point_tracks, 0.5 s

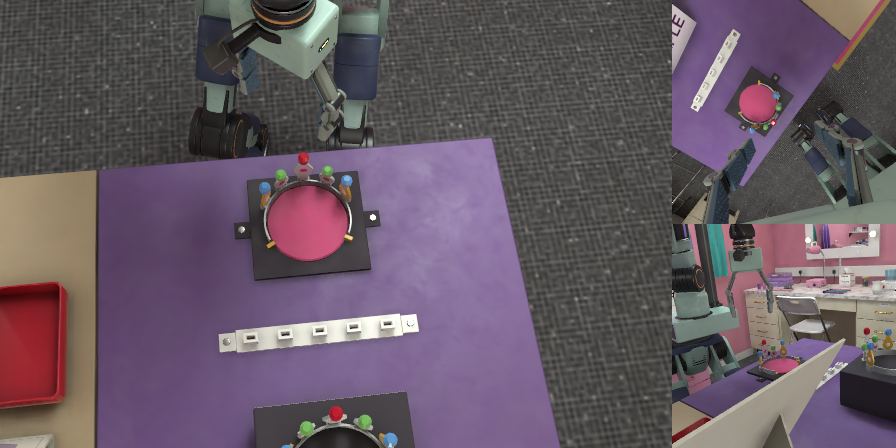R -58 -145 876, -4 39 92, -83 -52 18, 100. Camera 947, 4 -38 -93
0: (284.2, 41.2, 0.765)
1: (328.2, 127.3, 0.865)
2: (246.2, 78.5, 0.887)

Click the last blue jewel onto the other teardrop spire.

0: (285.3, 39.4, 0.763)
1: (328.9, 125.4, 0.864)
2: (246.7, 76.2, 0.885)
